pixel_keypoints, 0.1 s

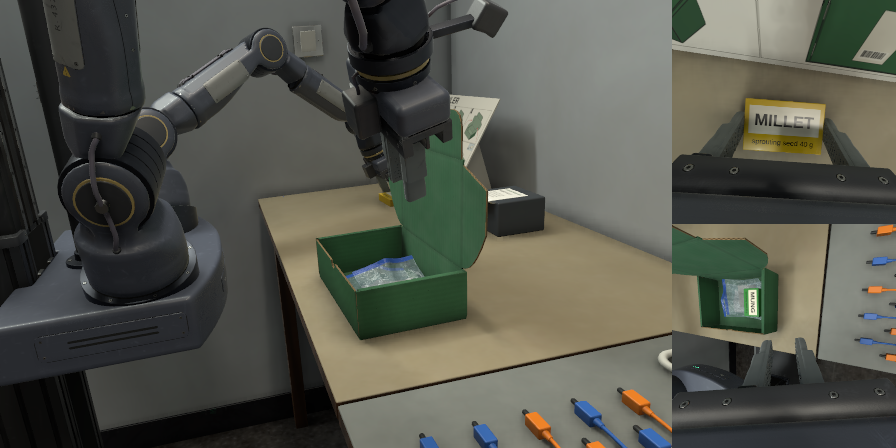R 71 -46 530, 19 69 70, 37 61 -70, 25. L 156 -78 1431, 40 84 36, 28 26 -92, 84. Base. Camera 1173, -8 -95 -29

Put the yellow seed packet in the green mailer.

R556274500559413500579449500 L539389497562453499549442494 B500500500
